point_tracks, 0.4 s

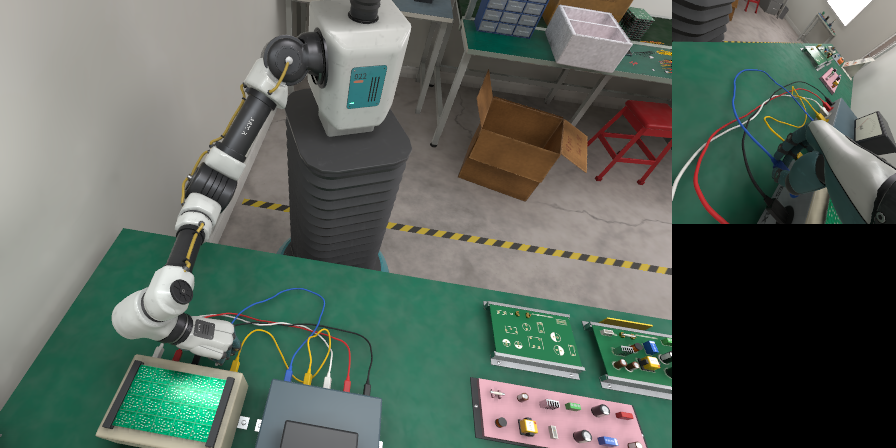R -256 276 778, -11 68 73, 99 0 15, 9, tips 16 35 125, 24 59 126, 6 58 126, -10 42 59, -21 41 53. Base. Camera 870, 8 -62 -78
0: (211.3, 322.0, 0.691)
1: (212.6, 348.0, 0.776)
2: (226.1, 347.3, 0.780)
3: (0.016, 0.035, 0.125)
4: (0.024, 0.059, 0.126)
5: (0.006, 0.058, 0.126)
6: (-0.010, 0.042, 0.059)
7: (-0.021, 0.041, 0.053)
base: (0.000, 0.000, 0.000)

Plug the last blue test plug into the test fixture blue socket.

0: (207.7, 329.2, 0.680)
1: (210.9, 356.1, 0.764)
2: (220.4, 355.3, 0.767)
3: (0.016, 0.042, 0.123)
4: (0.023, 0.055, 0.125)
5: (0.006, 0.055, 0.125)
6: (-0.010, 0.041, 0.060)
7: (-0.021, 0.040, 0.054)
